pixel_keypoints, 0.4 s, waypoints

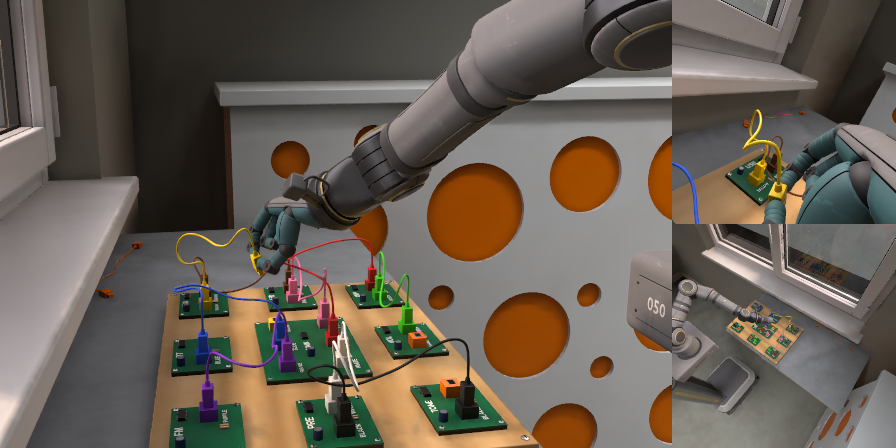R -91 47 858, -50 84 20, -40 -43 81, 3, tips 15 27 90, 16 48 92, 6 37 53. Base. Camera 1133, -1 -98 -22

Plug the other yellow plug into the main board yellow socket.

R489467517422587505421579504t501504498i500497499m500500500
